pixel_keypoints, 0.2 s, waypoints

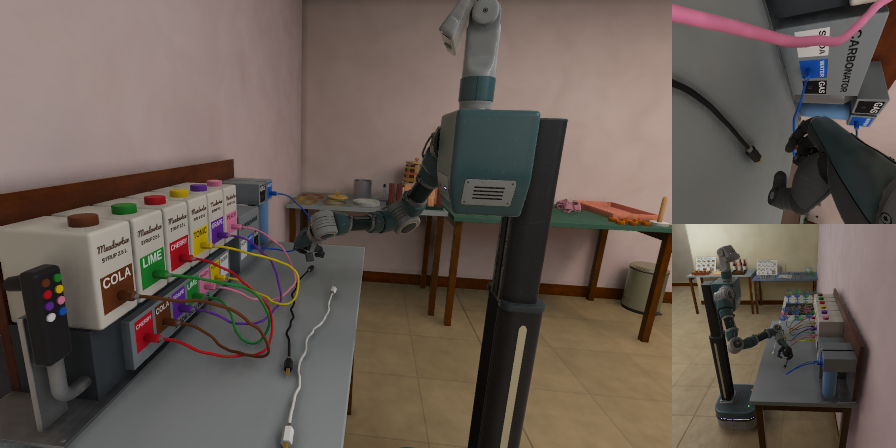R -83 108 1283, 27 55 79, -91 -13 40, 17, tips 17 25 106, 17 69 107, 6 44 74, -10 40 66, -21 39 59. Base. Camera 1290, 3 -97 -23

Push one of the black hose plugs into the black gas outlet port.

R464519501481548499470544503t500499500i500500500m500500500r500500500l500500500 B500500500
